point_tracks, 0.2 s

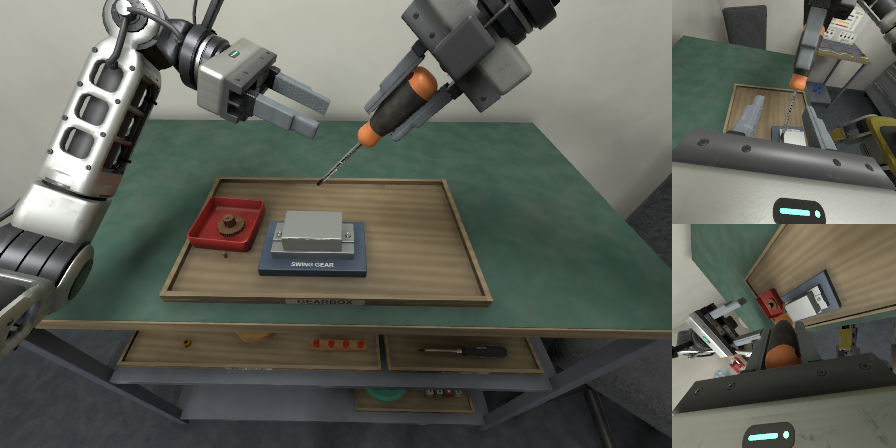R 59 -121 323, -60 45 67, 71 68 19, 32. L -28 -137 362, 91 39 16, -18 71 -68, 55. Base. Head 3 46. Camera 376, 0 -69 -72
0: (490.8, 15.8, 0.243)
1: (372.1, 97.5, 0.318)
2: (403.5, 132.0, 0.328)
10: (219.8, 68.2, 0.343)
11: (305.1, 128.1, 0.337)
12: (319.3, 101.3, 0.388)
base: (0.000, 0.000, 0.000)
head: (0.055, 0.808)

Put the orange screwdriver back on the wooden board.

0: (498.7, 60.4, 0.275)
1: (380.8, 112.1, 0.336)
2: (400.0, 141.0, 0.353)
10: (219.7, 68.1, 0.343)
11: (305.2, 127.8, 0.337)
12: (319.2, 101.0, 0.388)
